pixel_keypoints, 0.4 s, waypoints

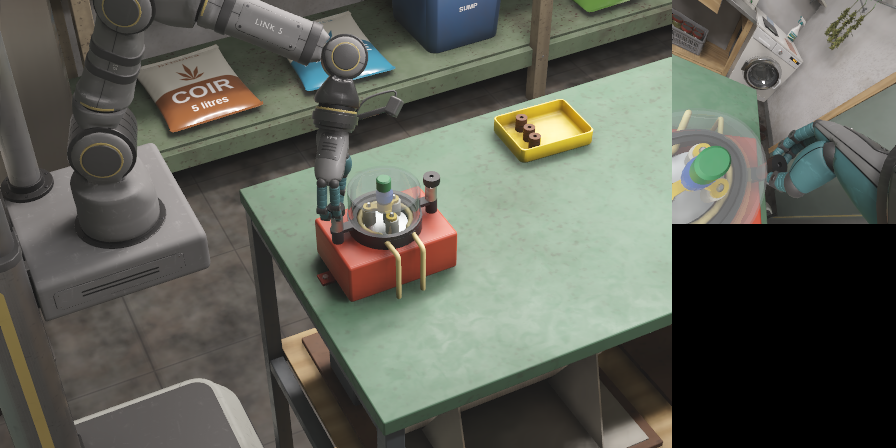R 0 -24 1627, 5 76 65, -31 63 -71, 18, tips 12 24 104, 21 54 105, 5 54 105. Base. Camera 1173, -5 -76 -65

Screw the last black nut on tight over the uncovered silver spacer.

R494375500505458503494491497t500493500i500508500m500507500 B500500500
